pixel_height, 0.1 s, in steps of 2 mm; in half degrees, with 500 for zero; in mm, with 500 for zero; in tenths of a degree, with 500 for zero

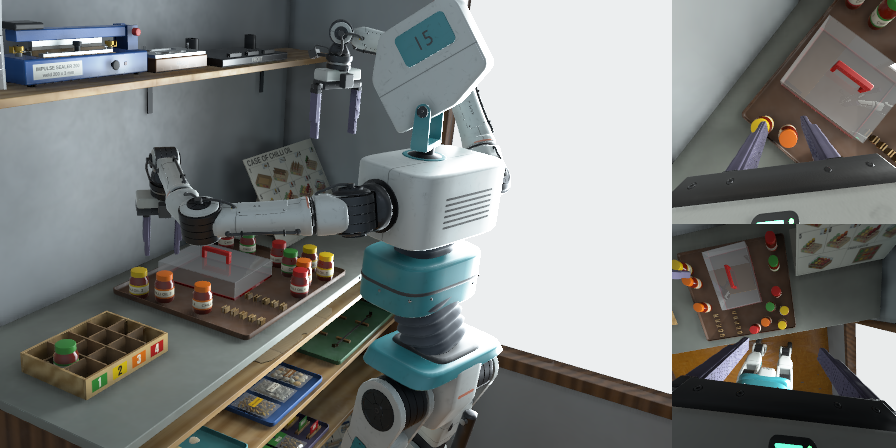R 24 401 1896, 0 100 0, 72 0 69, 128. L -393 698 1706, -8 97 23, 94 0 34, 62. Base. Camera 1679, 3 33 94, 100 -8 0

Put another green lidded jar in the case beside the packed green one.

R333130639500500500500 L162247490500500500500
